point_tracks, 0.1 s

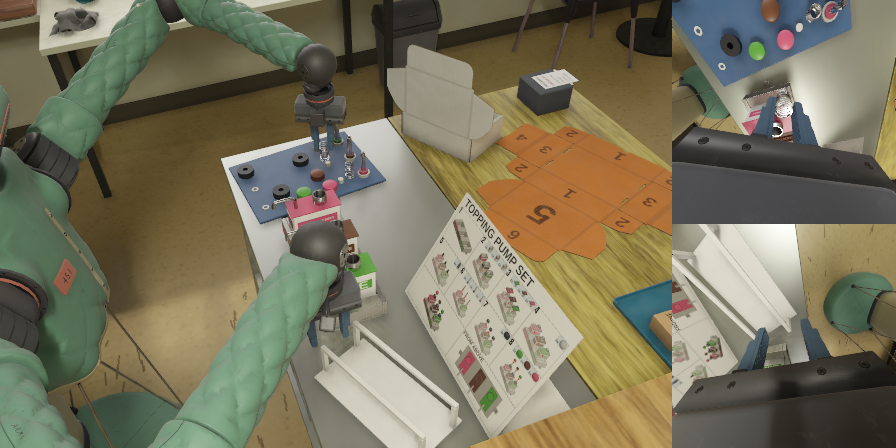R -13 191 1096, 6 73 68, -95 26 -20, 46. L -29 -190 1503, 6 73 68, 98 8 -18, 23. Camera 1082, -6 -73 -68
0: (322.6, 286.9, 1.015)
1: (345.6, 327.5, 1.103)
2: (309.6, 338.6, 1.090)
10: (318.8, 99.2, 1.422)
11: (331.6, 143.5, 1.499)
12: (314.1, 142.4, 1.507)

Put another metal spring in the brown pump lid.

0: (322.6, 287.2, 1.015)
1: (345.6, 327.7, 1.102)
2: (309.7, 338.9, 1.089)
10: (320.8, 107.9, 1.376)
11: (333.5, 153.2, 1.453)
12: (316.3, 152.1, 1.461)
